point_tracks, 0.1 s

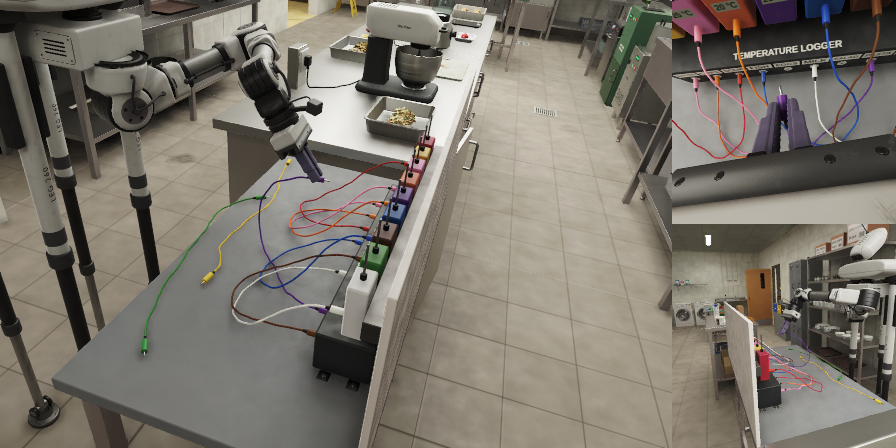R -44 -106 1041, 47 78 40, -18 54 -82, 10. Base. Camera 717, 9 -83 -55
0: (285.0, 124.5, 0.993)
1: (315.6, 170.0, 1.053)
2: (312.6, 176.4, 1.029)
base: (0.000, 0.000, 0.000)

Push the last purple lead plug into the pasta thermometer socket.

0: (308.8, 141.3, 1.009)
1: (336.9, 188.1, 1.059)
2: (334.2, 192.4, 1.043)
